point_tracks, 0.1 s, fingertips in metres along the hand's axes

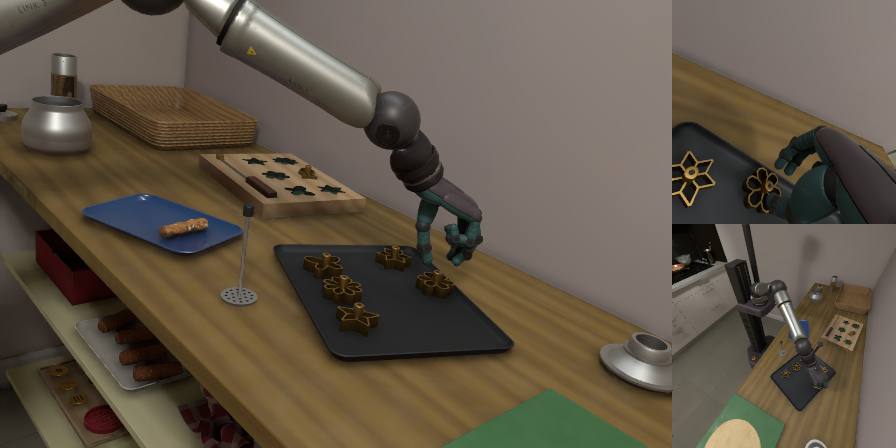R 160 47 959, -9 93 36, 95 -3 30, 28, tips 15 25 125, 23 68 126, 6 69 125, -10 40 66, -21 39 59. Base. Camera 412, 15 -93 -34
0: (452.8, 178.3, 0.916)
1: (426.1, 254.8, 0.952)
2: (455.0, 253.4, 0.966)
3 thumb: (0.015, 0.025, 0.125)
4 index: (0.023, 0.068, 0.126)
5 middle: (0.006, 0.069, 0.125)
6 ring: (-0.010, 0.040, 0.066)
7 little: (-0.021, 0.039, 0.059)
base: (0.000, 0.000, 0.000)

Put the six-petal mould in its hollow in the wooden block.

0: (449.7, 187.3, 0.922)
1: (426.4, 262.8, 0.960)
2: (450.0, 261.5, 0.972)
3 thumb: (0.015, 0.031, 0.125)
4 index: (0.023, 0.063, 0.126)
5 middle: (0.006, 0.064, 0.125)
7 little: (-0.022, 0.039, 0.059)
